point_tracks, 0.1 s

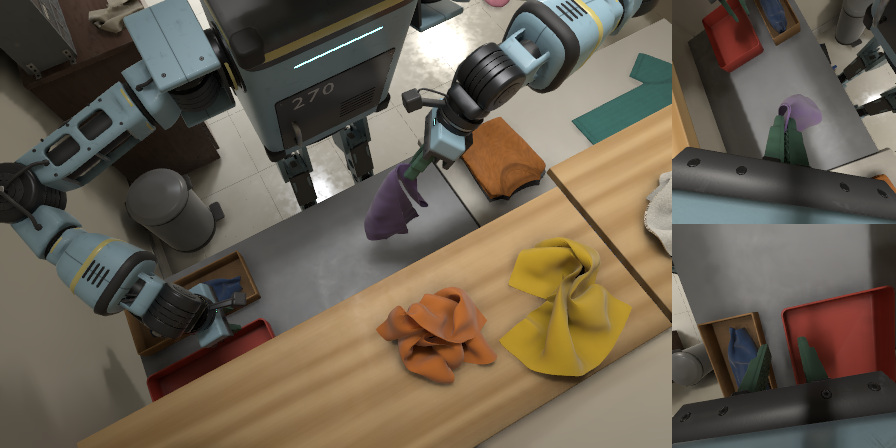R -223 201 876, 22 28 93, 47 80 -36, 36. L 137 -95 742, -40 54 74, 18 -75 64, 3. Base. Camera 1045, -6 -37 -93
0: (199.7, 313.5, 0.764)
1: (224.6, 306.5, 0.886)
2: (234.8, 330.0, 0.866)
10: (451.8, 121.4, 0.653)
11: (411.5, 165.6, 0.750)
12: (410.8, 174.1, 0.735)
base: (0.000, 0.000, 0.000)

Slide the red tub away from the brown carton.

0: (193.9, 318.5, 0.768)
1: (217.9, 311.8, 0.890)
2: (227.8, 335.3, 0.870)
10: (451.1, 121.3, 0.653)
11: (412.4, 165.9, 0.750)
12: (409.8, 173.8, 0.734)
